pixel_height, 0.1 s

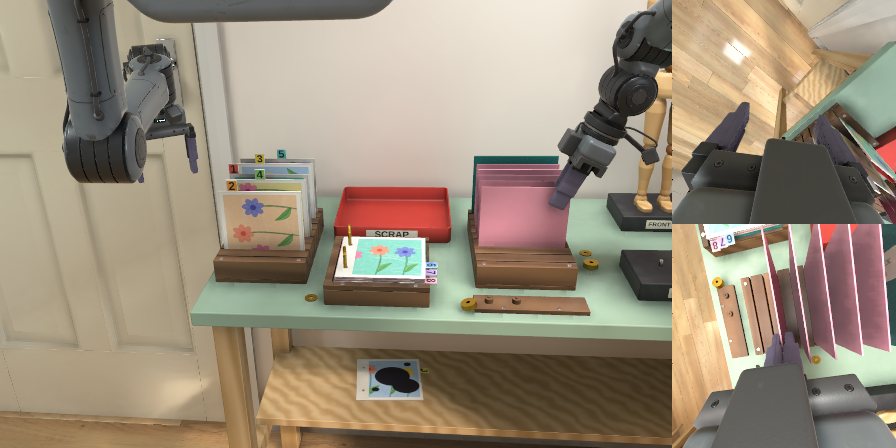R 362 463 1050, -42 91 5, 11 0 99, 5. L -351 452 1235, 0 100 0, 92 0 39, 94. Base. Camera 599, -2 43 90, 100 4 0

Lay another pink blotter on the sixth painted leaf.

R558194143500500500495 L166169147
